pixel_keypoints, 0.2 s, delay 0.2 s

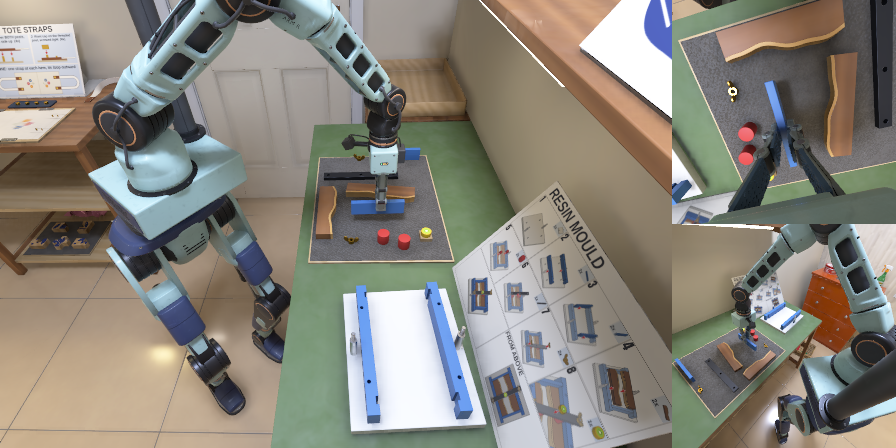R 116 -58 958, 5 71 70, 1 -70 72, 11. Base. Camera 709, -4 -72 -70

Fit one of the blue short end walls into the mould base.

R551389397549458409548450402
